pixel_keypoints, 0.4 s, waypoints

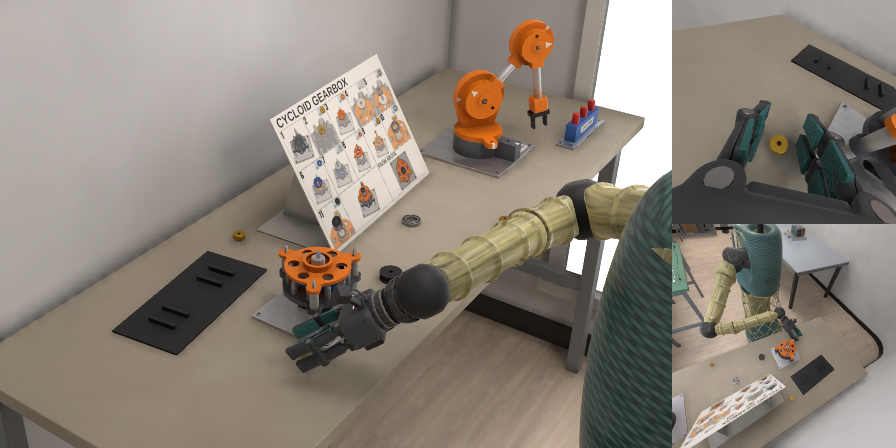R -50 205 1595, -81 43 40, 15 -50 85, 46. Base. Camera 1888, 1 -86 -51

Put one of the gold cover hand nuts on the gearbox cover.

R528646503466704505473671502 B500500500
